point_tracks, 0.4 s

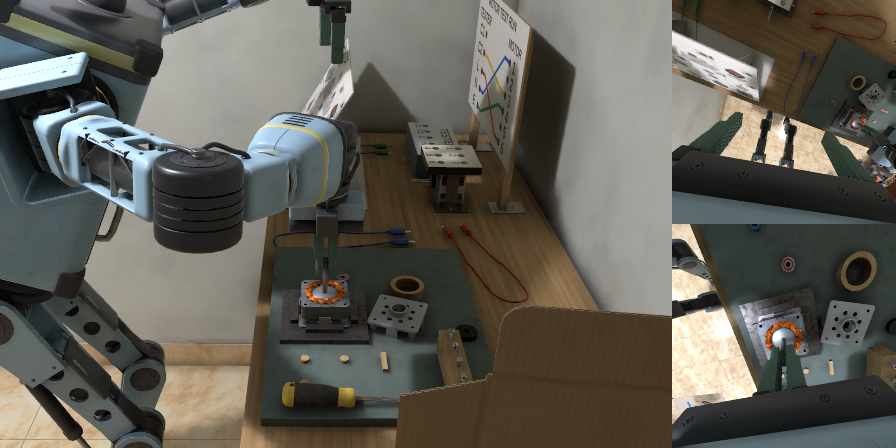R -17 64 1147, -2 87 49, 100 1 4, 8. L -9 -322 1327, -3 88 48, 19 48 -86, 110. Base. Camera 734, 3 -88 -48
0: (325.8, 196.3, 1.088)
1: (315.8, 263.8, 1.147)
2: (333.3, 263.8, 1.148)
10: (331.6, -21.7, 1.269)
11: (336.9, 56.5, 1.271)
12: (323.8, 37.3, 1.383)
base: (0.000, 0.000, 0.000)

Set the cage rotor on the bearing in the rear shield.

0: (325.6, 196.0, 1.091)
1: (318.3, 263.6, 1.149)
2: (331.1, 263.5, 1.150)
